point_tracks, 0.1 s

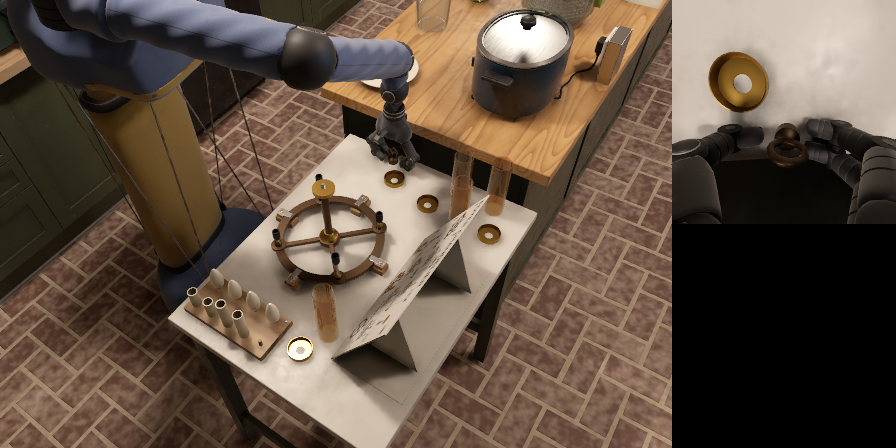R 172 -186 1777, 7 64 76, -73 -49 48, 46, tips 0 -35 159, 15 34 160, -15 34 160. Base. Camera 1255, -7 -64 -77
0: (392.9, 129.7, 1.685)
1: (401.4, 165.3, 1.761)
2: (384.3, 155.5, 1.792)
3: (0.000, -0.035, 0.159)
4: (0.015, 0.034, 0.160)
5: (-0.015, 0.034, 0.160)
base: (0.000, 0.000, 0.000)

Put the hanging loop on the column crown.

0: (392.9, 129.6, 1.685)
1: (400.8, 164.9, 1.762)
2: (384.9, 155.8, 1.791)
3: (0.000, -0.032, 0.159)
4: (0.015, 0.030, 0.160)
5: (-0.015, 0.030, 0.160)
